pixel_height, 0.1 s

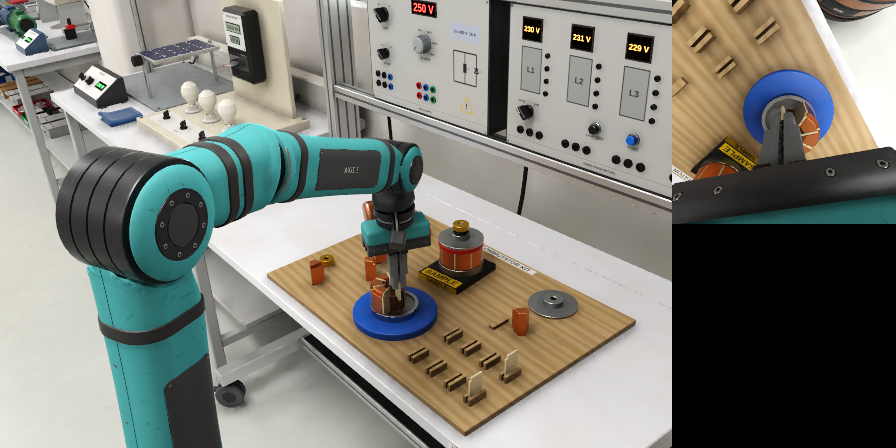R 51 686 1047, 0 100 0, -98 0 -21, 2. Camera 796, -4 47 88, 100 9 0

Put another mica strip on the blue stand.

R397283103500500500498
